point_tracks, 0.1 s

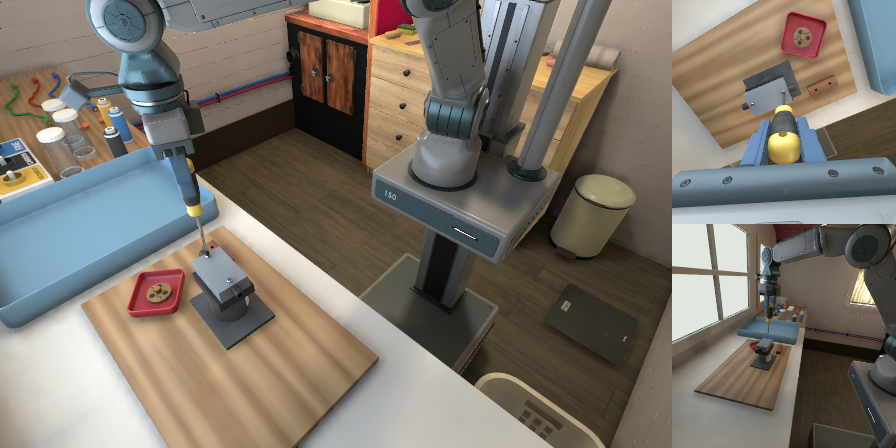R -222 -62 555, 0 75 66, -42 -60 68, 29. Camera 616, 0 -74 -67
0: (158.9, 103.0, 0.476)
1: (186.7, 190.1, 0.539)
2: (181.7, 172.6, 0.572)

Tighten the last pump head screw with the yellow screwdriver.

0: (158.4, 102.6, 0.474)
1: (186.0, 188.1, 0.541)
2: (181.9, 173.7, 0.568)
